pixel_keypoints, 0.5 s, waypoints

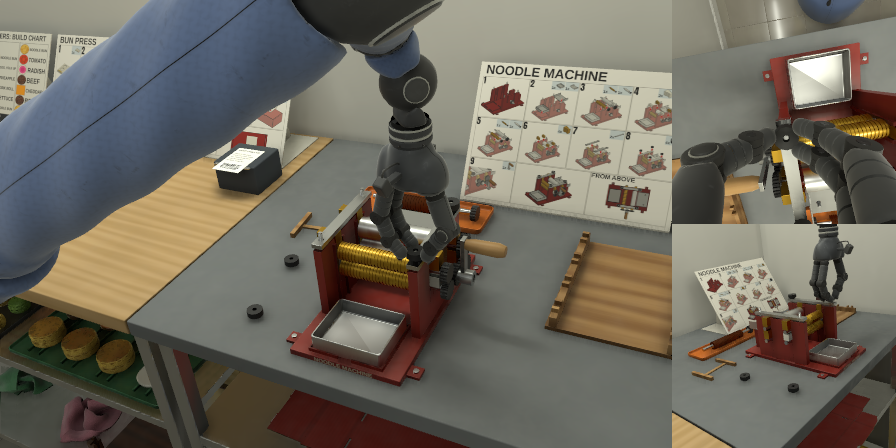R 123 35 1021, 11 84 53, -74 -29 61, 18, tips 0 -21 176, 15 19 177, -15 20 178. Base. Camera 760, -11 -85 -52

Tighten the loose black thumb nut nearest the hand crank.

R573430501577540502578527498t500517493i500489496m500485495 B500500500
